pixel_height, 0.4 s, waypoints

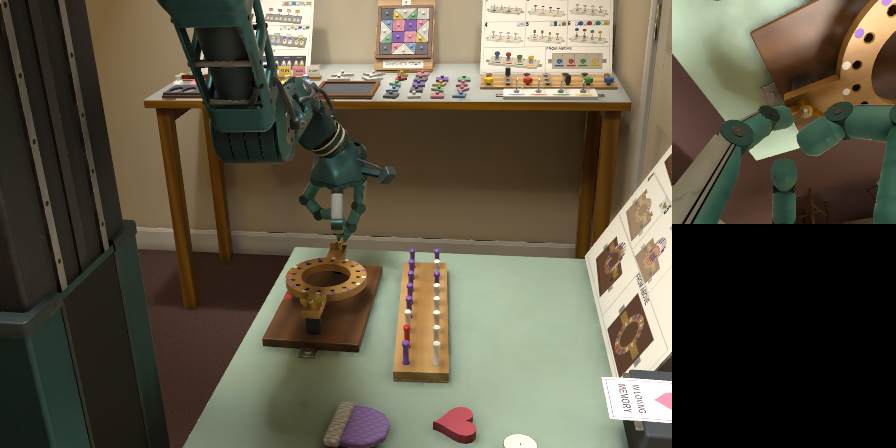R -15 522 1160, -1 100 2, -90 0 -43, 10, tips 0 1 152, 17 10 113, -17 10 113. Base. Camera 595, -2 40 92, 100 5 0

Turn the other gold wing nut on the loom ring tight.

R346238071497519499499t500499500i500500500m500500500 B500500500
